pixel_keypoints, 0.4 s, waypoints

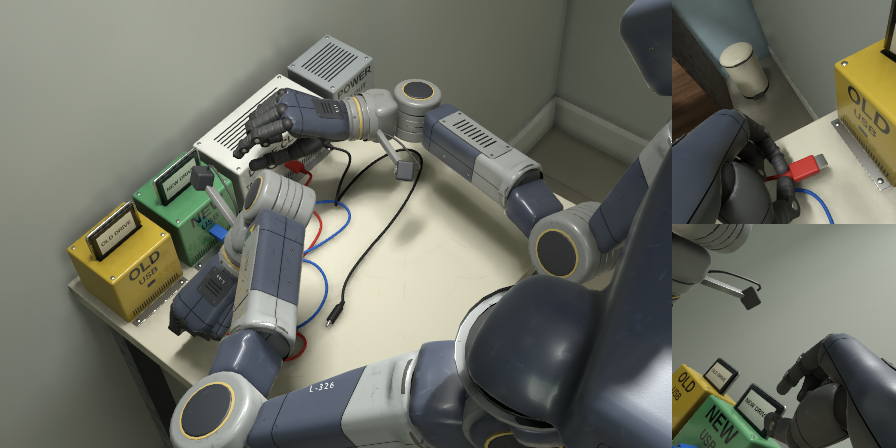R -114 -89 1321, -83 47 29, -49 -38 -78, 10, tips 15 29 124, 15 65 125, 6 44 74, -10 40 66, -21 39 59. L -176 121 1296, -11 39 91, 69 -64 35, 0, tips 18 -37 106, 19 -53 108, 7 -45 63, -10 -43 56, -22 -42 51. Base. Camera 1112, -7 -62 -78

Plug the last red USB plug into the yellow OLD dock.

R488331500419405498409392501t500500500i500500500m500500499r500500500l500500500 L356595506364631506351650504t501495498i501505497m500500500r500500500l500500500 B500500500
